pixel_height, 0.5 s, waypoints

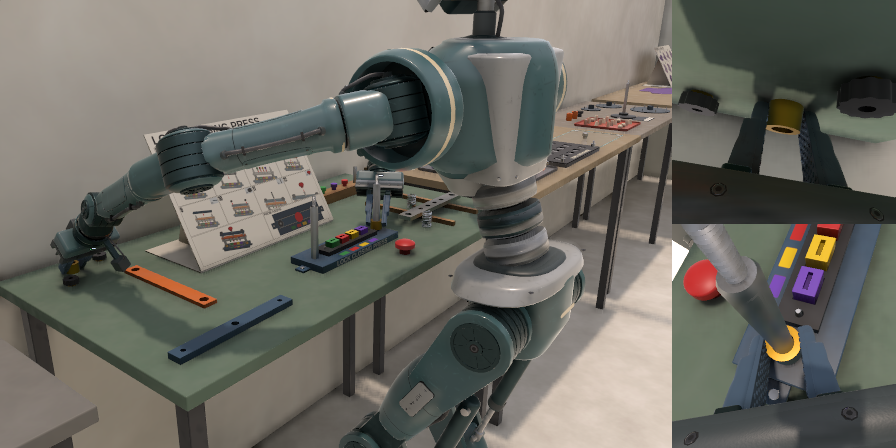R 92 462 1357, -12 70 -70, -99 0 17, 25. L -536 485 1152, -55 71 45, -63 0 -78, 26. Base. Camera 502, 0 33 94, 100 0 0

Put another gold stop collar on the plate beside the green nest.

R375221035501500500515 L072264017500500500474 B499500500
